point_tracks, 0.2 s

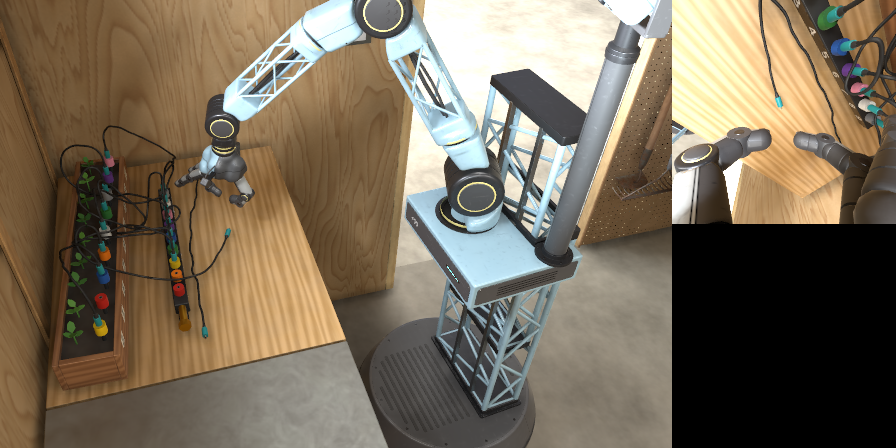R -298 -71 1670, -12 65 75, -89 -40 21, 26, tips 0 -27 158, 30 125 157, 0 22 160, -30 124 158. Base. Camera 2073, 2 -75 -66
0: (223.3, 164.3, 1.580)
1: (231.4, 199.8, 1.666)
2: (216.8, 193.1, 1.675)
3: (0.000, -0.027, 0.158)
4: (0.030, 0.125, 0.157)
5: (0.000, 0.022, 0.160)
6: (-0.030, 0.124, 0.158)
base: (0.000, 0.000, 0.000)

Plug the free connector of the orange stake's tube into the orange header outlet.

0: (219.2, 175.7, 1.606)
1: (231.1, 207.6, 1.697)
2: (217.1, 203.3, 1.705)
3: (0.000, -0.025, 0.158)
5: (0.000, 0.020, 0.160)
6: (-0.030, 0.125, 0.157)
